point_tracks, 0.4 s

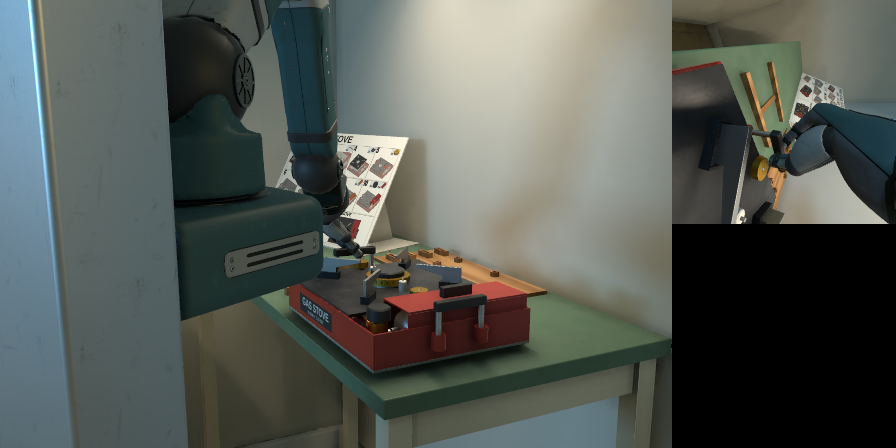R 32 47 1259, 58 69 43, -43 -19 88, 0, tips 16 36 124, 16 58 125, 7 45 62. Base. Camera 383, -1 -98 -19
0: (313.2, 202.5, 1.207)
1: (355.0, 250.5, 1.250)
2: (349.9, 247.9, 1.268)
3: (0.016, 0.036, 0.124)
4: (0.016, 0.058, 0.125)
5: (0.007, 0.045, 0.062)
base: (0.000, 0.000, 0.000)

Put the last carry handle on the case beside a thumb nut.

0: (314.1, 204.6, 1.209)
1: (355.7, 252.6, 1.252)
2: (350.7, 250.1, 1.269)
3: (0.016, 0.035, 0.124)
4: (0.016, 0.059, 0.125)
base: (0.000, 0.000, -0.001)
